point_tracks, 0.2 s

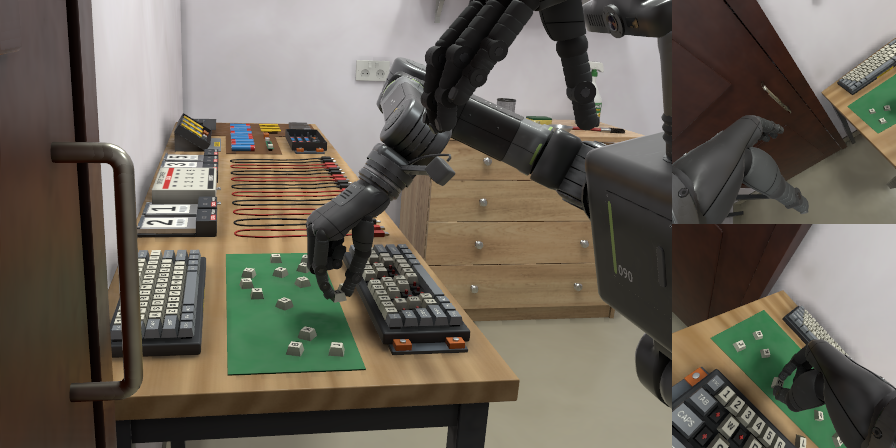R 3 82 912, -4 96 29, -93 7 -37, 1, tips 15 35 125, 16 60 125, 6 44 71, -10 40 63, -21 39 56. L 131 -82 521, -4 96 29, 99 -1 17, 96, tips 15 12 123, 21 -106 124, 4 -106 125, -13 -107 122, -28 -104 102. Base. Camera 387, 4 -96 -29
0: (341.5, 196.6, 0.877)
1: (345.0, 285.5, 0.916)
2: (329.6, 287.3, 0.908)
3: (0.015, 0.035, 0.125)
4: (0.016, 0.060, 0.125)
5: (0.006, 0.044, 0.071)
6: (-0.010, 0.040, 0.063)
7: (-0.021, 0.039, 0.056)
10: (531.4, -62.4, 0.486)
11: (584.8, 113.2, 0.530)
12: (436.5, 110.7, 0.511)
13: (0.015, 0.012, 0.123)
14: (0.021, -0.106, 0.124)
15: (0.004, -0.106, 0.125)
16: (-0.013, -0.107, 0.122)
17: (-0.028, -0.104, 0.102)
base: (0.000, 0.000, 0.000)

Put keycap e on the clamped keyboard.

0: (356.3, 189.7, 0.877)
1: (357.2, 278.0, 0.918)
2: (346.1, 281.4, 0.905)
3: (0.016, 0.042, 0.123)
4: (0.016, 0.054, 0.124)
5: (0.006, 0.044, 0.068)
6: (-0.010, 0.040, 0.062)
7: (-0.020, 0.039, 0.055)
10: (529.9, -61.0, 0.486)
11: (583.8, 114.2, 0.531)
12: (435.5, 112.2, 0.512)
